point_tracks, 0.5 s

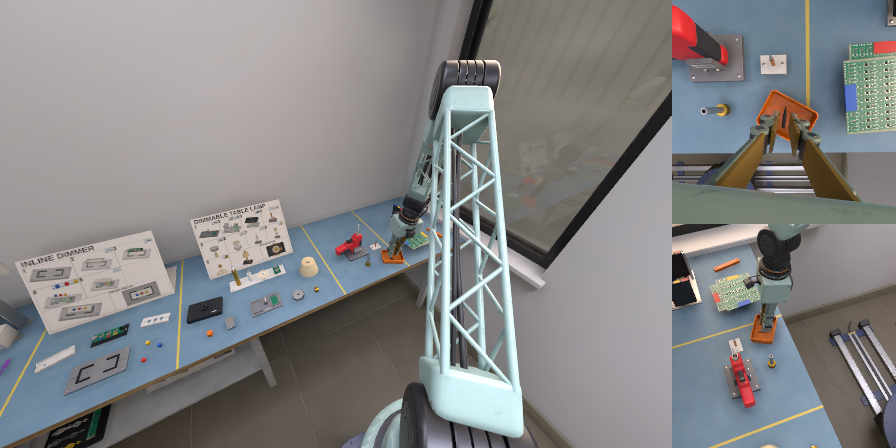R 299 145 1168, -10 71 69, 95 -14 28, 20. Camera 866, 0 -81 -59
0: (399.3, 235.3, 1.084)
1: (388.9, 251.5, 1.162)
2: (395.7, 250.1, 1.173)

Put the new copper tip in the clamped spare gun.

0: (399.5, 229.9, 1.071)
1: (381.9, 243.3, 1.151)
2: (394.8, 241.4, 1.180)
